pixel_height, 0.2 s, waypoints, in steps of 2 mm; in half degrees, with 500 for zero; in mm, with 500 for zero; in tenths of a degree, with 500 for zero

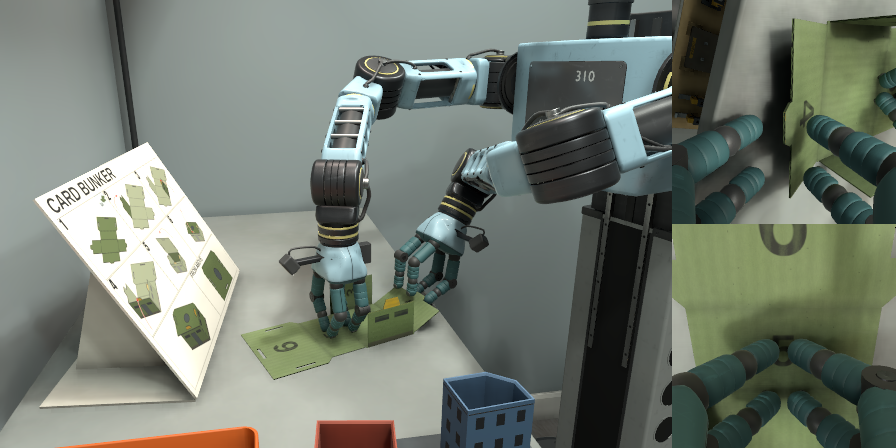R -3 388 738, -1 100 0, -47 0 88, 4, tips 19 -10 131, 19 10 131, -19 10 131, -19 -10 131. L 126 372 827, -49 83 -26, -74 -56 -39, 25, tips 19 21 131, 19 -20 131, -19 -20 131, -19 21 131. Base. Camera 1204, -1 29 96, 100 2 0

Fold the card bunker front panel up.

R338326405500501500501t500501500i500500500m500504502r500499502 L406289416500501501500t500500500i500501500m500500500r500500500 B500500500
